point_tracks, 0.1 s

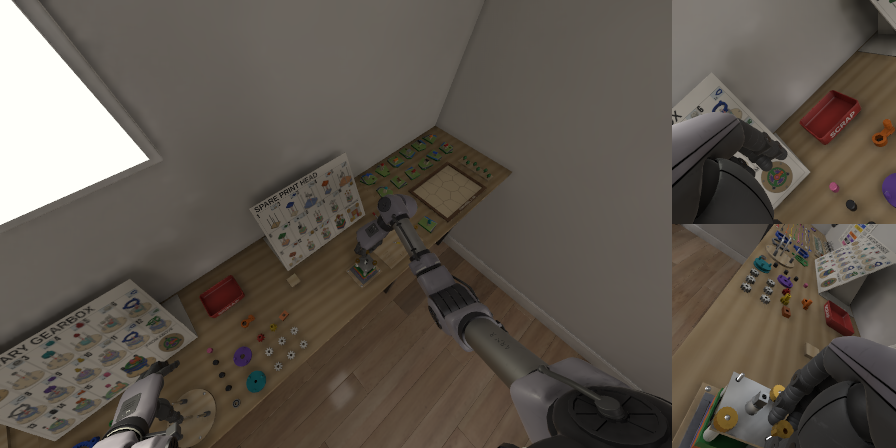R 115 102 876, 0 53 85, -90 37 -24, 9, tips 15 36 124, 22 59 126, 5 60 125, -12 43 56, -28 40 51. L -380 394 568, 0 53 85, 47 75 -47, 96, tips 15 12 123, 26 -105 124, 5 -106 125, -16 -106 122, -40 -102 103. Base. Head -28 58. Camera 910, 0 -53 -85
0: (371.0, 234.8, 0.774)
1: (370.2, 249.4, 0.879)
2: (363.2, 252.6, 0.872)
3: (0.015, 0.036, 0.124)
4: (0.022, 0.059, 0.126)
5: (0.005, 0.060, 0.125)
6: (-0.012, 0.043, 0.056)
7: (-0.028, 0.040, 0.051)
10: (138.1, 394.2, 0.466)
11: (177.4, 418.3, 0.540)
12: (169.8, 365.2, 0.595)
13: (0.015, 0.012, 0.123)
14: (0.026, -0.105, 0.124)
15: (0.005, -0.106, 0.125)
16: (-0.016, -0.106, 0.122)
17: (-0.040, -0.102, 0.103)
base: (0.000, 0.000, 0.000)
head: (-0.488, 1.013)

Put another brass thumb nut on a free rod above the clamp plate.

0: (371.0, 235.1, 0.775)
1: (369.1, 250.2, 0.879)
2: (364.3, 252.4, 0.874)
3: (0.016, 0.046, 0.121)
4: (0.021, 0.054, 0.123)
5: (0.005, 0.054, 0.123)
6: (-0.012, 0.042, 0.056)
7: (-0.027, 0.040, 0.051)
10: (138.1, 394.2, 0.466)
11: (177.4, 418.3, 0.540)
12: (169.8, 365.3, 0.595)
